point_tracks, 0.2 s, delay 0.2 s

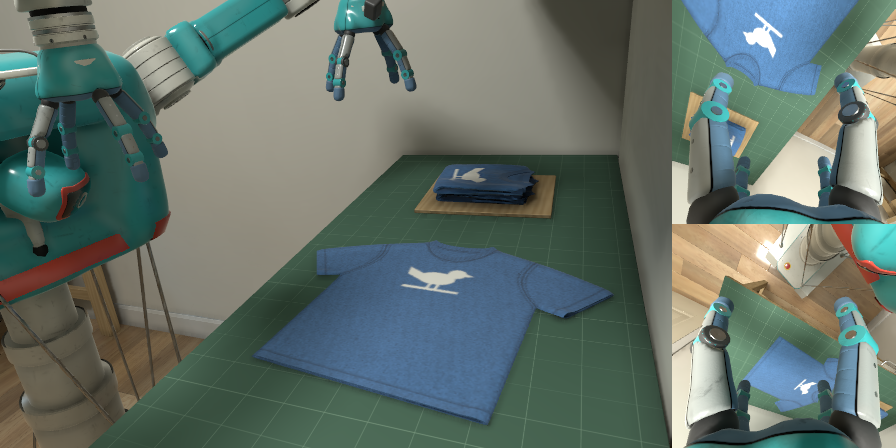R -257 -65 575, 11 92 37, 61 -36 70, 126, tips 0 -73 123, 72 0 123, 0 72 123, -72 0 123. L 49 -211 789, 11 92 37, -61 36 -70, 126, tips 0 73 123, 73 0 123, 0 -73 123, -73 0 123. Base. Camera 393, -11 -92 -37
0: (69.7, 51.0, 0.531)
1: (35.2, 184.9, 0.524)
2: (158.8, 147.5, 0.627)
3: (0.000, -0.073, 0.123)
4: (0.072, 0.000, 0.123)
5: (0.000, 0.072, 0.123)
6: (-0.072, 0.000, 0.123)
10: (360.0, -2.5, 0.744)
11: (338.0, 92.1, 0.737)
12: (393.2, 75.6, 0.840)
13: (0.000, 0.073, 0.123)
14: (0.073, 0.000, 0.123)
15: (0.000, -0.073, 0.123)
16: (-0.073, 0.000, 0.123)
base: (0.000, 0.000, 0.000)

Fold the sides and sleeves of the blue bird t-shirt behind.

0: (69.9, 49.9, 0.532)
1: (35.4, 183.3, 0.525)
2: (158.8, 146.4, 0.628)
10: (359.3, -3.2, 0.747)
11: (337.5, 91.1, 0.740)
12: (392.6, 74.9, 0.842)
base: (0.001, -0.007, 0.166)
